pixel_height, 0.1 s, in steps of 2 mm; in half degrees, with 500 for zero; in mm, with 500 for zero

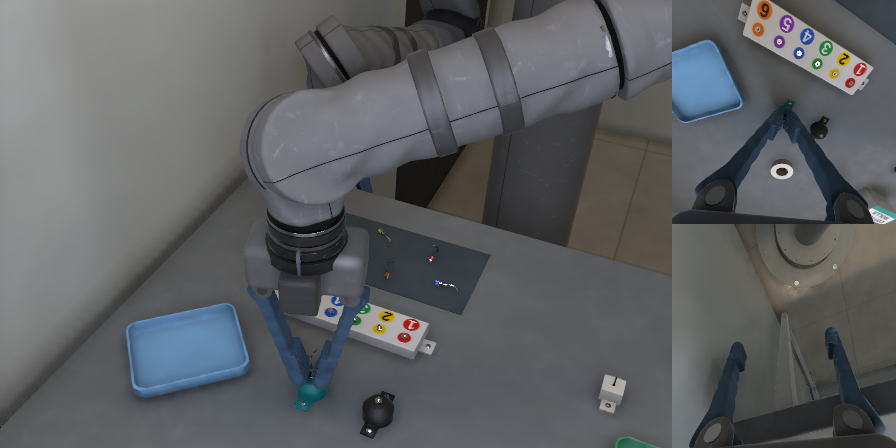R -6 679 876, 0 100 0, 78 0 -63, 124. L -25 558 477, 0 100 0, 99 0 -15, 4. Camera 1371, 0 63 78, 100 0 0

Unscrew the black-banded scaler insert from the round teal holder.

L310367407501428500496
